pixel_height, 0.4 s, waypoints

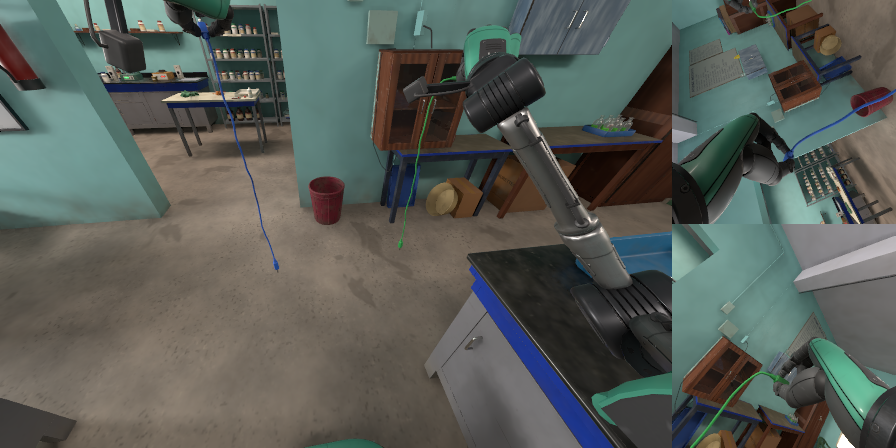R 249 53 522, 28 46 84, 9 -88 46, 0, tips 16 36 124, 17 58 125, 7 45 63, -11 43 56, -22 42 51. L -207 -13 466, -44 34 83, -88 0 -47, 1, tips 15 -35 124, 16 -58 125, 7 -45 64, -10 -42 57, -22 -42 52. Base. Head -8 38. Camera 558, 0 63 77, 100 0 0

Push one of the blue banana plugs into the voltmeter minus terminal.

R462075506500500500501t502516494i502485494m500500500r500500500l501499501 L204028572500500500499t501493498i501507498m500500499r500500500l501500500 B507500500
